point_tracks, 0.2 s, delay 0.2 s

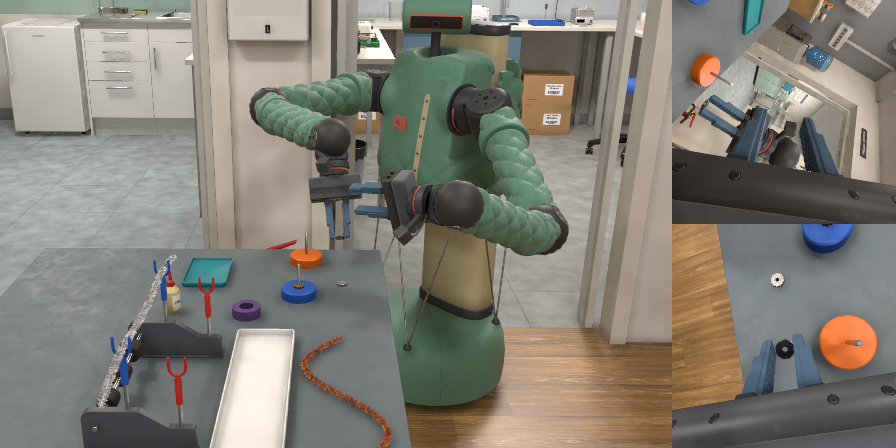R 8 18 1607, 9 99 -15, -100 9 2, 21. L 45 -47 1442, -83 -7 55, -24 -85 -47, 38. Camera 654, 1 -94 -35
0: (333.4, 176.8, 1.625)
1: (348.0, 230.7, 1.607)
2: (329.0, 232.5, 1.608)
10: (413.9, 201.6, 1.375)
11: (354.9, 185.1, 1.428)
12: (361.7, 211.1, 1.455)

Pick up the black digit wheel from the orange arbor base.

0: (315.8, 173.7, 1.649)
1: (333.5, 221.1, 1.603)
2: (324.4, 223.4, 1.602)
10: (414.0, 201.7, 1.375)
11: (355.0, 185.1, 1.428)
12: (361.8, 211.2, 1.455)
